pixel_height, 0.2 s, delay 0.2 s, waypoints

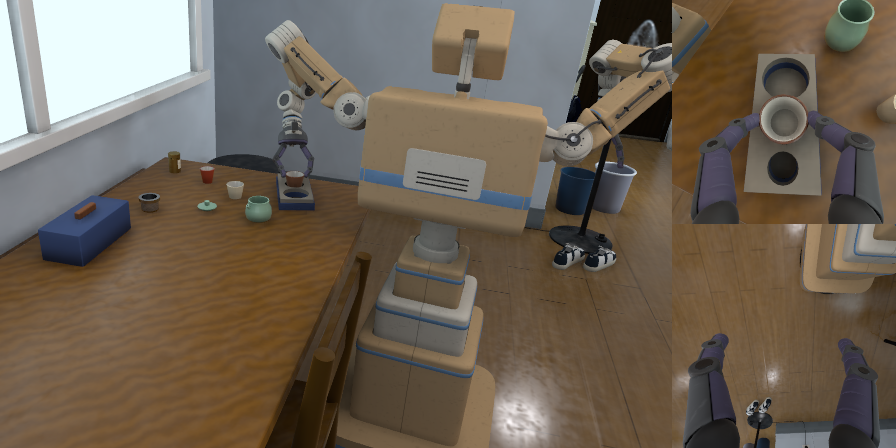R 799 506 1627, -3 100 -9, -95 0 32, 126, tips 0 -74 146, 0 74 147. L -83 630 1678, 12 76 -64, -98 0 -19, 52, tips 0 34 146, 0 -34 146. Base. Camera 698, 3 43 90, 100 -7 0

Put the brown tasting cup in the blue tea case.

R593158193501500500500i500500500 L293178049500500500485t500488497i500517496 B500500500
